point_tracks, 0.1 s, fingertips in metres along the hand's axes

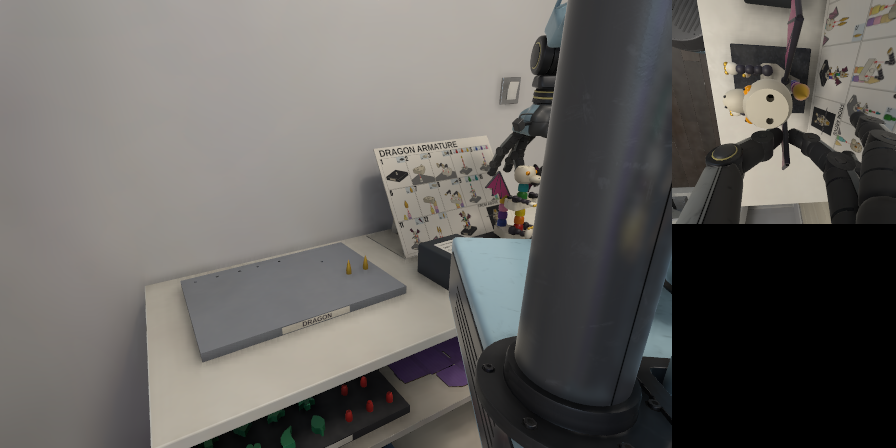R 492 -120 924, 3 91 42, -46 -36 81, 2, tips 0 -13 176, 30 95 176, 0 13 178, -30 94 176. Camera 409, -4 -94 -34
0: (540.2, 126.7, 0.874)
1: (534.5, 176.3, 0.915)
2: (526.6, 174.1, 0.933)
3 thumb: (0.000, -0.013, 0.176)
4 index: (0.030, 0.095, 0.176)
5 middle: (0.000, 0.013, 0.178)
6 ring: (-0.030, 0.094, 0.176)

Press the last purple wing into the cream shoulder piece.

0: (540.2, 126.7, 0.874)
1: (536.6, 176.9, 0.910)
2: (524.5, 173.5, 0.938)
3 thumb: (0.000, -0.021, 0.176)
4 index: (0.030, 0.106, 0.170)
5 middle: (0.000, 0.020, 0.178)
6 ring: (-0.030, 0.105, 0.171)
